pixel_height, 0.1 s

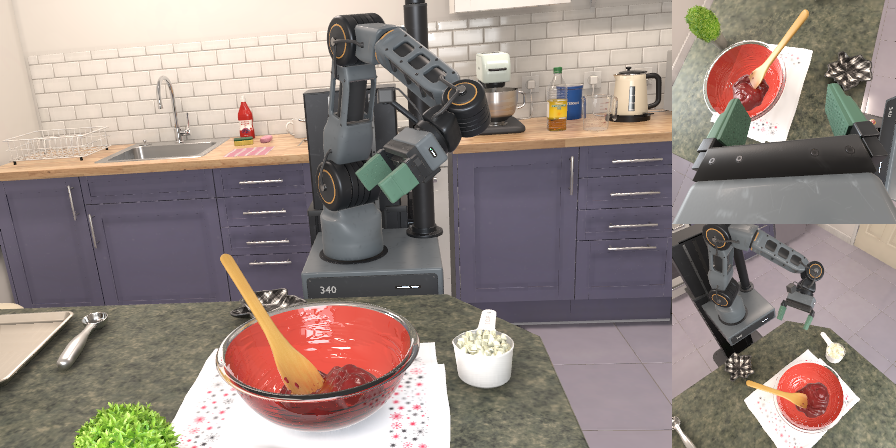R 49 237 978, -80 53 -27, -31 3 95, 94. Camera 508, -2 29 96, 100 8 0

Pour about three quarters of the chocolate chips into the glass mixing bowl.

R398197249507487490500
